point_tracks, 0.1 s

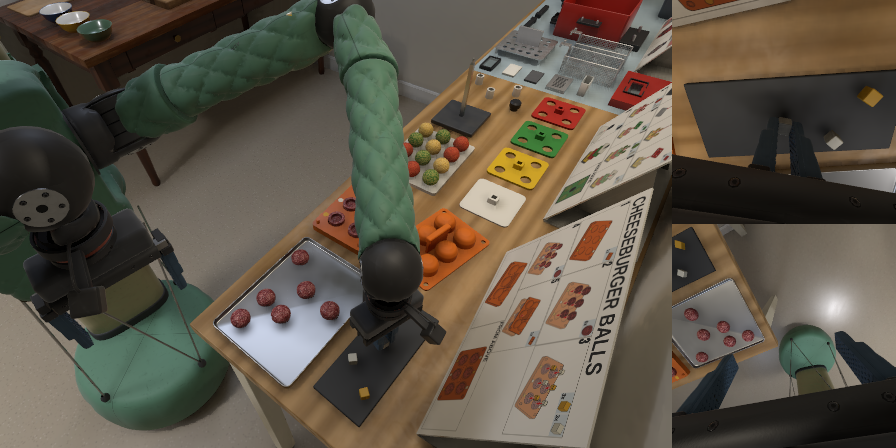R -247 100 512, 4 66 75, -76 51 -41, 110. L 84 200 733, 4 66 75, -84 43 -33, 14. Base. Camera 1579, -4 -66 -75
0: (83.9, 243.8, 0.422)
1: (180.2, 275.5, 0.539)
2: (77.7, 338.3, 0.485)
10: (386.4, 302.0, 0.644)
11: (375.0, 342.9, 0.728)
12: (390.8, 332.7, 0.739)
base: (0.000, 0.000, 0.000)

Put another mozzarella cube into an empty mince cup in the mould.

0: (83.3, 244.0, 0.422)
1: (179.8, 275.6, 0.538)
2: (77.2, 338.4, 0.485)
10: (385.0, 286.9, 0.633)
11: (374.3, 329.8, 0.718)
12: (388.7, 320.3, 0.729)
